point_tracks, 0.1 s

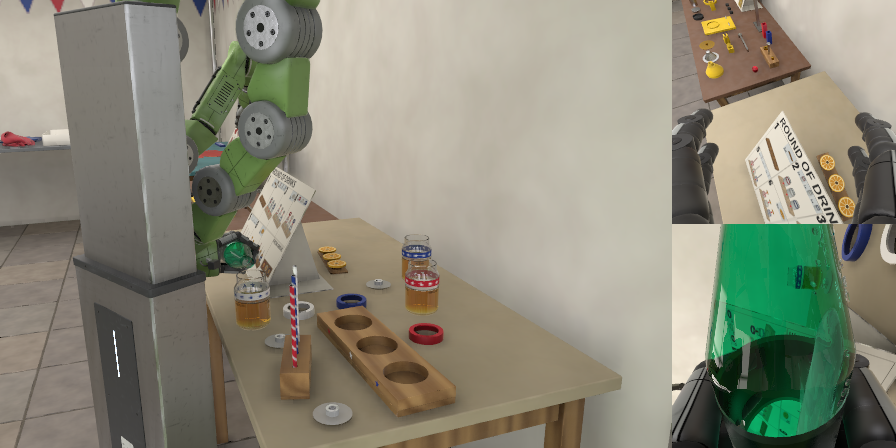R -202 62 1408, 87 -13 48, 5 98 17, 0, tips 18 -8 143, 18 3 140, -18 6 142, -18 -4 142. L -203 -297 1654, 10 43 90, 99 1 -12, 126, tips 18 74 147, 18 -74 147, -18 -74 147, -18 74 147. Base. Camera 543, -1 -97 -25
0: (203.3, 256.3, 1.351)
1: (251.4, 244.6, 1.407)
2: (252.0, 252.7, 1.410)
3: (0.018, -0.008, 0.143)
4: (0.018, 0.003, 0.140)
5: (-0.018, 0.006, 0.142)
6: (-0.018, -0.004, 0.142)
10: (254.0, 91.9, 1.546)
11: (288.7, 118.3, 1.646)
12: (238.4, 118.7, 1.662)
13: (0.018, 0.074, 0.147)
14: (0.018, -0.074, 0.147)
15: (-0.018, -0.074, 0.147)
16: (-0.018, 0.074, 0.147)
base: (0.000, 0.000, 0.000)

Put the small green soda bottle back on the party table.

0: (204.0, 260.0, 1.349)
1: (251.8, 248.6, 1.408)
2: (252.8, 256.8, 1.409)
3: (0.018, 0.008, 0.135)
4: (0.018, -0.015, 0.130)
5: (-0.018, -0.019, 0.129)
6: (-0.018, 0.020, 0.128)
